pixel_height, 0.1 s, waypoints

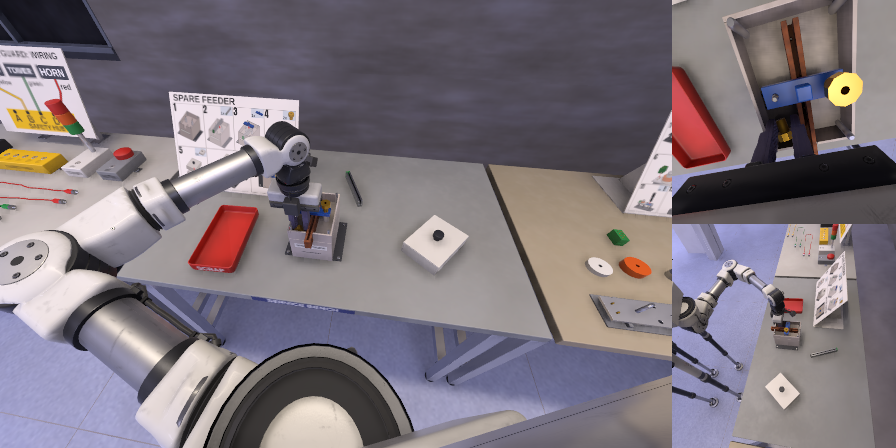R -89 472 412, 0 100 1, 99 0 -15, 19. Base. Camera 582, 0 75 66, 100 0 0

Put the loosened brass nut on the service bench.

R299223110500500499501 B500500500
